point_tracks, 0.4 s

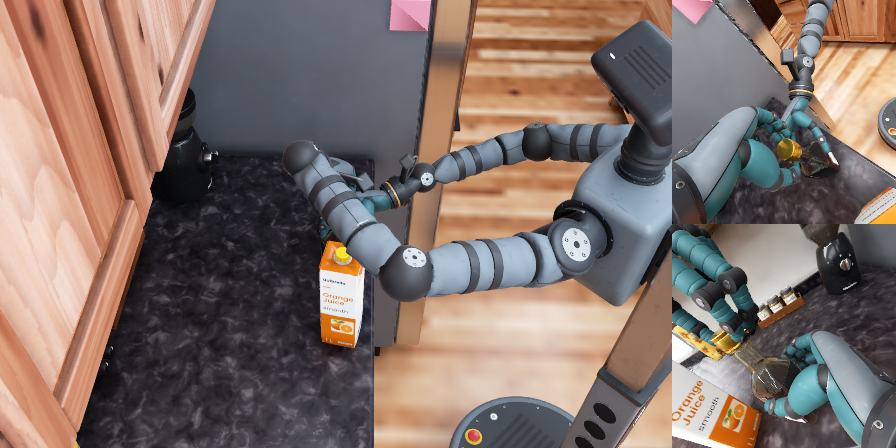R 4 29 1368, -41 85 -33, -90 -32 29, 55, tips 15 5 124, 20 75 126, 4 76 126, -13 76 122, -28 71 109. L 4 -31 1286, 0 69 72, -43 65 -63, 45, tips 15 -17 124, 24 -77 125, 6 -77 125, -10 -40 66, -22 -39 60. Camera 1116, 0 -68 -73
0: (360.7, 187.8, 1.408)
1: (354.0, 243.8, 1.357)
2: (320.1, 231.6, 1.379)
3: (0.015, 0.005, 0.124)
4: (0.020, 0.075, 0.126)
5: (0.004, 0.076, 0.126)
6: (-0.013, 0.076, 0.122)
7: (-0.028, 0.071, 0.109)
10: (337.2, 158.0, 1.199)
11: (329.5, 217.5, 1.265)
12: (344.1, 195.6, 1.306)
13: (0.015, -0.017, 0.124)
14: (0.024, -0.077, 0.125)
15: (0.006, -0.077, 0.125)
16: (-0.010, -0.040, 0.066)
17: (-0.022, -0.039, 0.060)

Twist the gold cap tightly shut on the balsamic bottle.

0: (360.5, 187.9, 1.408)
1: (350.4, 242.7, 1.359)
2: (323.3, 232.9, 1.377)
3: (0.015, 0.044, 0.117)
4: (0.020, 0.053, 0.120)
5: (0.004, 0.064, 0.123)
6: (-0.012, 0.071, 0.121)
10: (337.6, 158.2, 1.199)
11: (342.7, 218.2, 1.265)
12: (332.1, 194.8, 1.307)
17: (-0.022, -0.039, 0.059)
